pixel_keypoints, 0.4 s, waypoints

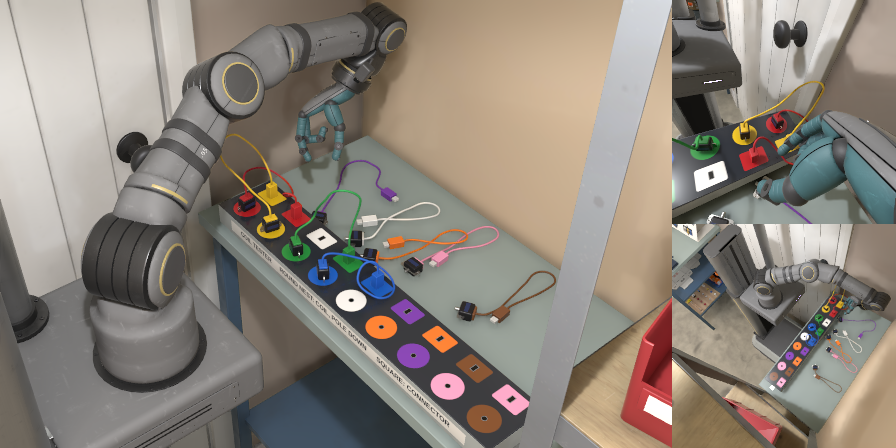R -23 -112 1429, 7 98 16, -95 2 30, 21, tips 13 16 105, 13 63 105, 5 36 62. Base. Camera 1838, 1 -76 -65

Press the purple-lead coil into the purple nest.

R494332535501441545478436541t500500500i500500500m500500500 B500500500
